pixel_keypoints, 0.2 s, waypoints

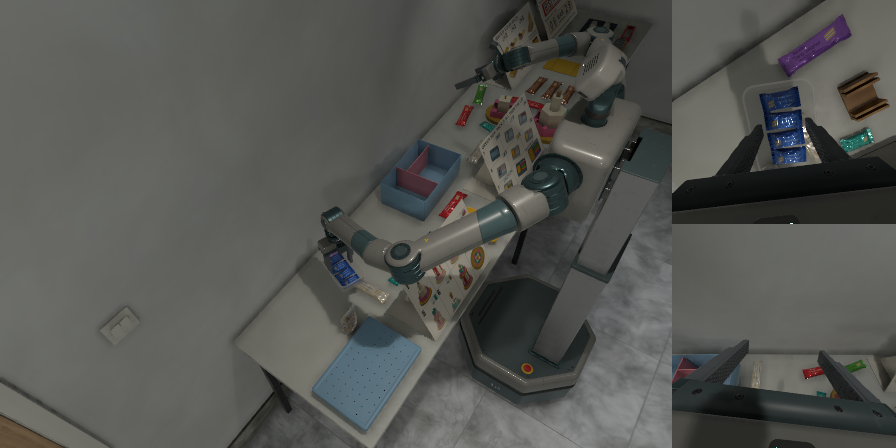R 554 -608 1975, -47 2 88, 71 -58 39, 128. L 15 151 1765, 9 64 76, 85 -44 27, 78. Base. Camera 1560, -10 -64 -76

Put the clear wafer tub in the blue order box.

R652269500620294500641270500 L513503513529530505501536520 B500500500
